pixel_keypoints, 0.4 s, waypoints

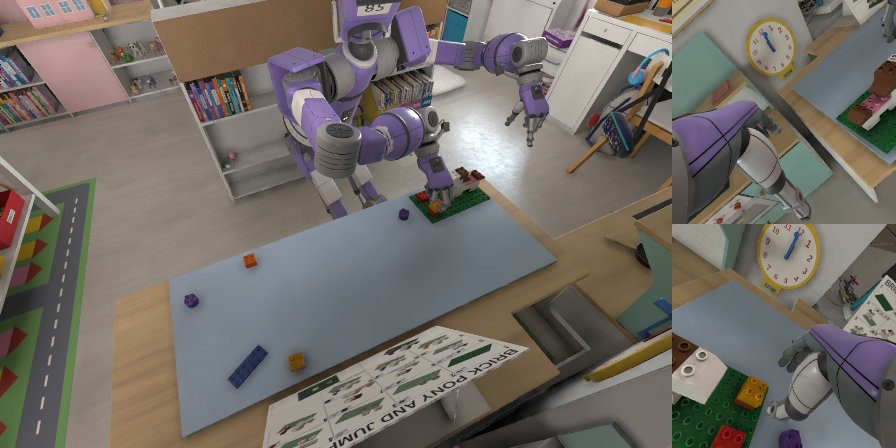R 288 -72 898, 7 64 77, 37 70 -61, 51, tips 14 14 124, 23 80 126, 7 80 125, -10 40 66. L 569 -283 964, 6 64 77, -23 -74 63, 71, tips 15 12 123, 15 -104 124, 6 -44 74, -10 -41 66. Base. Camera 753, -5 -64 -77

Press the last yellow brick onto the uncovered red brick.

R606413500590449503606475497t500499500i500500500m500500500r500500500 L698308499671350502691376496t500500500i500498500m500500500r500500500 B501464462
